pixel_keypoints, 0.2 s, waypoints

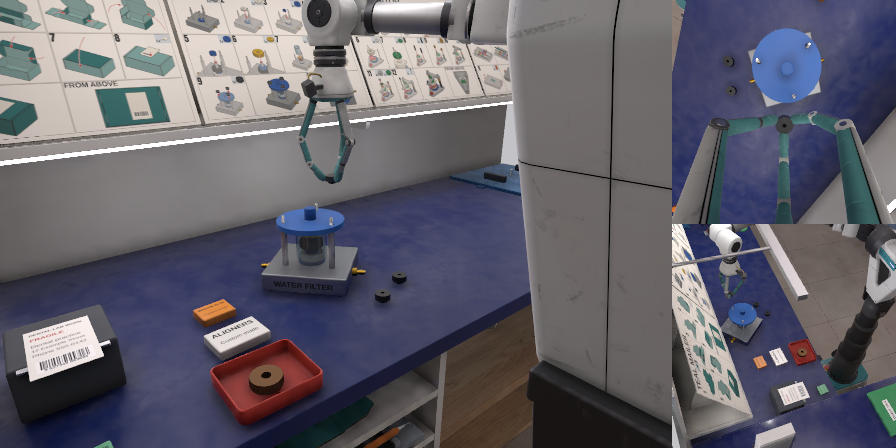R -7 -97 898, 2 94 35, -55 -28 78, 21, tips 0 -17 198, 15 9 199, -15 8 198. Base. Camera 408, -2 -94 -35

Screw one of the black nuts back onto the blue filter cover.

R477350485485446493475443476t500510497i484490494m515493495 B500500500
